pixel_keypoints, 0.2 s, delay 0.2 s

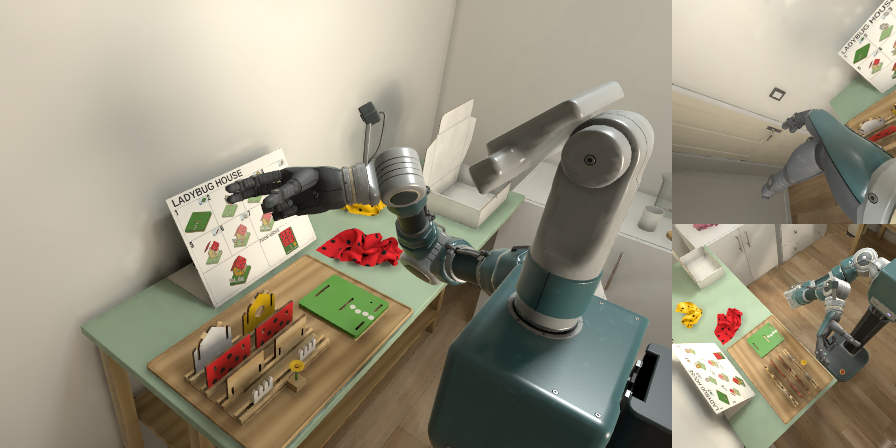R -121 -39 729, -77 31 -55, -61 -16 77, 93, tips 15 -8 124, 23 98 125, 6 102 125, -10 40 66, -21 39 60. Base. Camera 903, 7 -84 -54

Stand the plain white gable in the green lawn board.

R462451595422511632393492593t500512501i500491500m501486500r500500500l500500500 B500500500
